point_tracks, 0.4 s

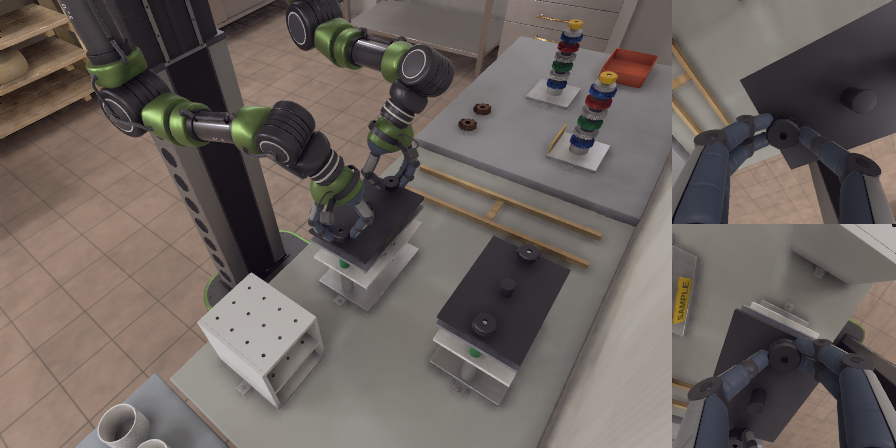R 10 13 798, 8 67 74, -99 -4 14, 27, tips 0 -23 144, 12 20 146, -12 20 146. L 115 -90 881, 11 69 72, -93 32 -17, 26, tips 0 23 143, 12 -20 146, -12 -21 146. Base. Camera 800, -9 -68 -73
0: (335.4, 183.4, 0.709)
1: (352.5, 230.5, 0.794)
2: (328.2, 229.4, 0.801)
3: (0.000, -0.023, 0.144)
4: (0.012, 0.020, 0.146)
5: (-0.012, 0.020, 0.146)
10: (389.2, 132.0, 0.795)
11: (380.0, 183.7, 0.877)
12: (399.9, 177.0, 0.885)
13: (0.000, 0.023, 0.143)
14: (0.012, -0.020, 0.146)
15: (-0.012, -0.021, 0.146)
base: (0.000, 0.000, 0.000)

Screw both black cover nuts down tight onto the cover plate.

0: (335.0, 182.1, 0.709)
1: (353.7, 226.0, 0.800)
2: (327.5, 232.8, 0.794)
3: (0.000, -0.025, 0.144)
4: (0.012, 0.023, 0.146)
5: (-0.012, 0.024, 0.146)
10: (389.4, 132.0, 0.794)
11: (381.6, 186.3, 0.870)
12: (397.8, 174.2, 0.891)
13: (0.000, 0.024, 0.143)
14: (0.012, -0.022, 0.146)
15: (-0.012, -0.022, 0.146)
